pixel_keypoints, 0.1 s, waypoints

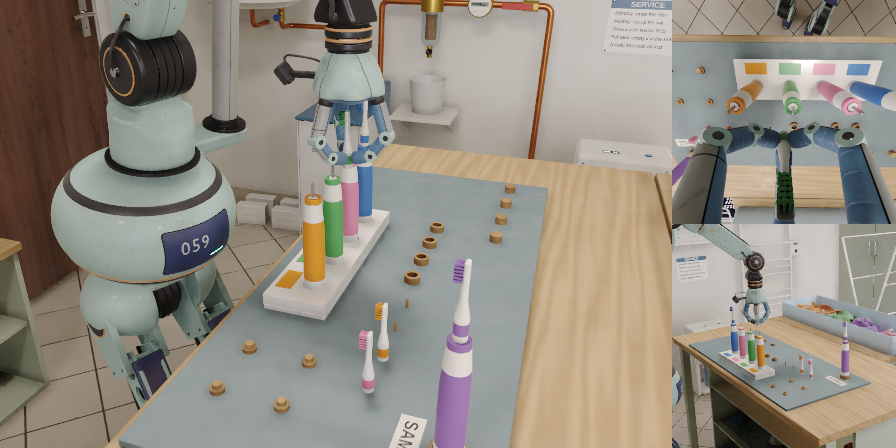R 17 -84 847, 1 91 43, 76 -28 59, 8, tips 0 -12 132, 10 6 132, -10 5 132. Base. Camera 486, 0 -90 -43

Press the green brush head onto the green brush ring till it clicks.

R502260506497395509508390503t500513491i482490484m517490485 B500501500
